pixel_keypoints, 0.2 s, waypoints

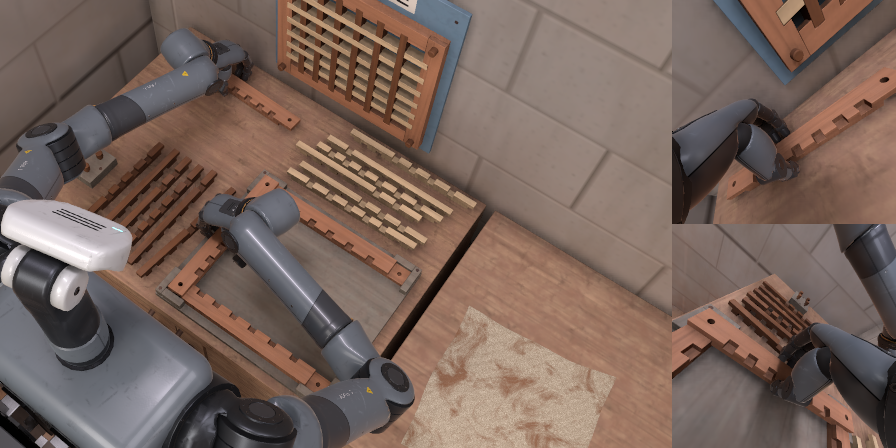R -221 25 1518, -10 44 89, -82 -54 17, 27, tips 17 25 123, 26 69 125, 6 69 124, -14 43 56. L -226 -313 1732, -4 44 90, -60 71 -37, 41, tips 17 -18 123, 26 -75 125, 6 -75 124, -13 -41 67. Base. Camera 2264, 7 -48 -87

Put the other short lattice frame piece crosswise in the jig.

R382471502390521503378507501t505537485i498480493m500483493r500500500 L393235500389299500405275499t500501500i500499500m500500500r500500500
